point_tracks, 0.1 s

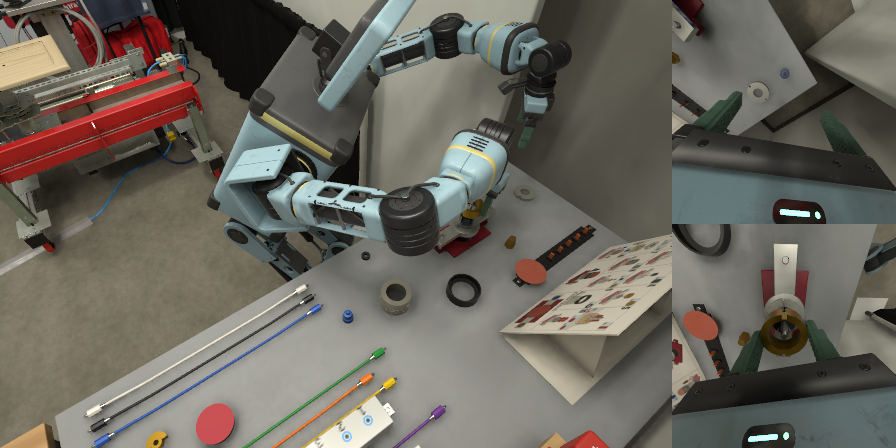R 343 -50 1012, 4 64 77, -75 -49 45, 59. L 517 -260 1112, 5 64 77, 27 -75 61, 110. Base. Camera 884, -4 -64 -77
0: (482.3, 167.9, 0.920)
1: (484.9, 210.8, 0.994)
2: (456.9, 196.1, 1.030)
10: (536.1, 90.7, 1.020)
11: (521.1, 115.6, 1.151)
12: (521.7, 144.0, 1.073)
base: (0.000, 0.000, 0.000)

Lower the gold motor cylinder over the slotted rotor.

0: (481.5, 170.5, 0.926)
1: (482.3, 212.0, 1.003)
2: (458.0, 199.2, 1.034)
10: (536.0, 90.7, 1.020)
11: (521.0, 115.6, 1.151)
12: (521.7, 144.0, 1.073)
